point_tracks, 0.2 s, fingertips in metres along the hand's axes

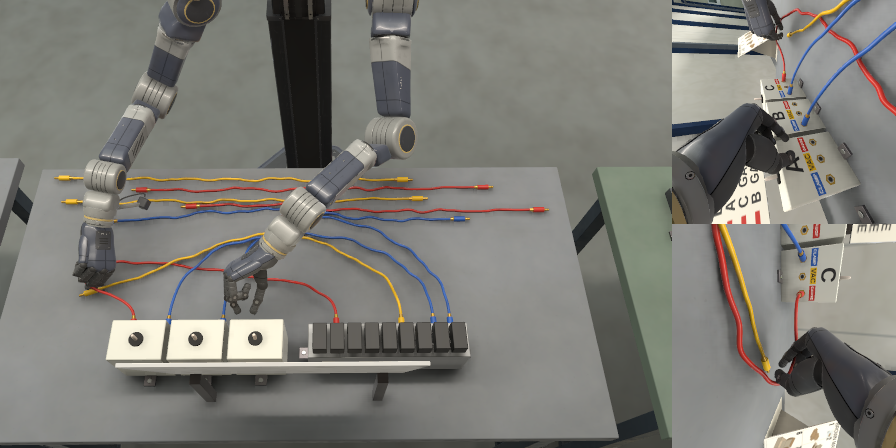R -545 124 1249, -61 66 43, 49 75 -45, 0, tips 16 39 122, 16 59 124, 6 44 68, -10 41 60, -22 40 55. L -182 168 1146, -3 97 25, 100 2 4, 7, tips 15 -31 124, 15 -63 126, 6 -44 74, -9 -40 66, -21 -39 59. Base. Camera 1202, 0 -47 -88
0: (110.2, 244.3, 1.197)
1: (84.6, 276.2, 1.253)
2: (87.4, 283.4, 1.244)
3 thumb: (0.016, 0.039, 0.122)
4 index: (0.016, 0.059, 0.124)
5 middle: (0.006, 0.044, 0.068)
6 ring: (-0.010, 0.041, 0.060)
7 little: (-0.022, 0.040, 0.055)
10: (243.6, 249.3, 1.116)
11: (251.1, 306.6, 1.146)
12: (237.7, 306.5, 1.145)
13 thumb: (0.015, -0.031, 0.124)
14 index: (0.015, -0.063, 0.126)
15 middle: (0.006, -0.044, 0.074)
16 ring: (-0.009, -0.040, 0.066)
17 little: (-0.021, -0.039, 0.059)
base: (0.000, 0.000, 0.000)

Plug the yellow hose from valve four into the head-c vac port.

0: (114.6, 250.5, 1.204)
1: (87.5, 277.9, 1.264)
2: (90.6, 288.6, 1.251)
3 thumb: (0.015, 0.029, 0.124)
4 index: (0.015, 0.065, 0.125)
5 middle: (0.006, 0.044, 0.069)
6 ring: (-0.010, 0.039, 0.064)
7 little: (-0.021, 0.038, 0.058)
10: (243.6, 249.4, 1.116)
11: (251.2, 306.7, 1.146)
12: (237.6, 306.5, 1.145)
15 middle: (0.006, -0.043, 0.073)
16 ring: (-0.009, -0.041, 0.066)
